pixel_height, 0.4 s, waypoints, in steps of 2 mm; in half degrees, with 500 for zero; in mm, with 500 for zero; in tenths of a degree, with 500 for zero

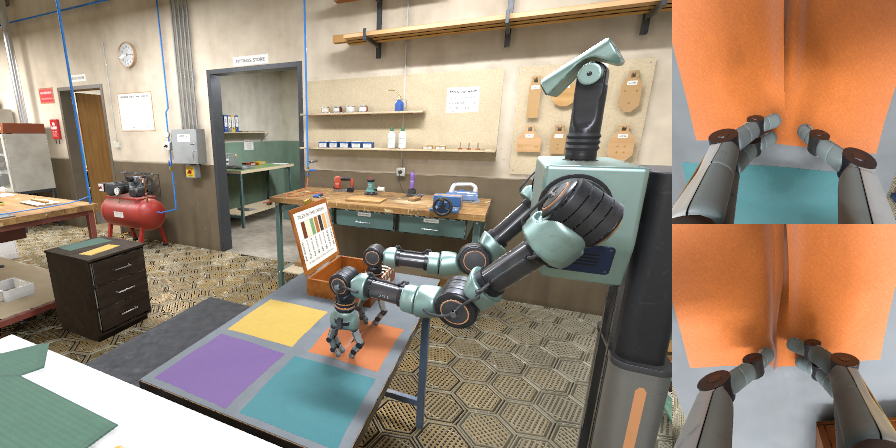R 119 640 1184, -5 100 -5, -90 -2 43, 18, tips 0 -20 146, 12 11 147, -12 20 147. L 24 640 991, 0 100 8, 90 4 -43, 19, tips 0 24 145, 12 -11 147, -12 -15 147. Base. Camera 1458, 0 24 97, 100 0 0

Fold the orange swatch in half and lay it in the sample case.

R369320406500500502482t500508499i500492500m500500499 L344352406500500500495t500500500i500509500m500502499 B500499500
